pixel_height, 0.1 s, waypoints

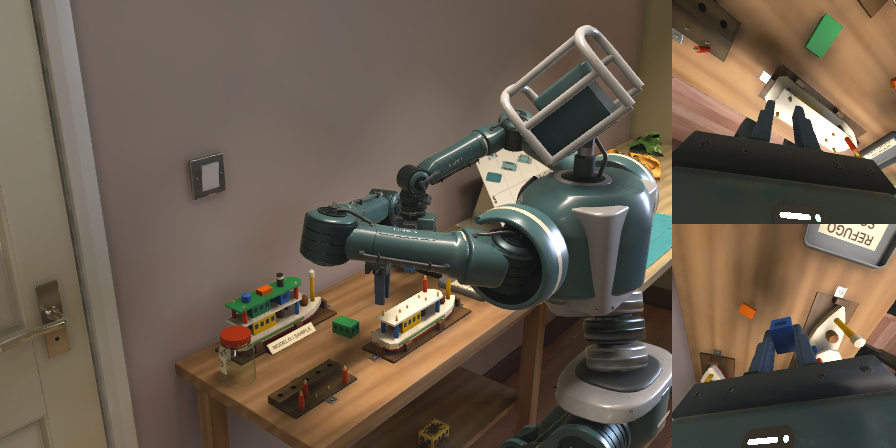R 170 700 1557, 0 100 1, 96 0 -27, 26. L 84 684 1339, 0 100 0, 33 0 95, 26. Base. Camera 817, -1 36 93, 100 2 0

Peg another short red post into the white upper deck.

R413257138500467500475 L352319116500471500500 B500500500
